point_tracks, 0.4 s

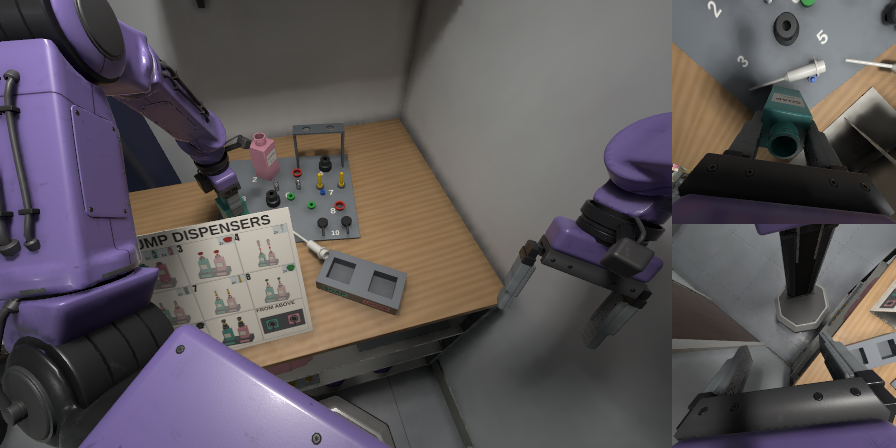R 274 119 393, -22 86 46, -89 -37 27, 94. L -263 -53 756, 0 59 81, 66 61 -44, 55. Base. Head 28 54. Camera 699, 0 -59 -81
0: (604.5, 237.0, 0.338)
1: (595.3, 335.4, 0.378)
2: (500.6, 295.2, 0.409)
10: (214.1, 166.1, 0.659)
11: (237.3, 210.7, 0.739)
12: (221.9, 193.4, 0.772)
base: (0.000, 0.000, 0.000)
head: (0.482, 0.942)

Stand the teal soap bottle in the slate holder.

0: (604.5, 236.9, 0.338)
1: (595.3, 335.3, 0.378)
2: (500.6, 295.1, 0.409)
10: (209.4, 149.8, 0.624)
11: (232.6, 197.4, 0.706)
12: (219.9, 181.9, 0.735)
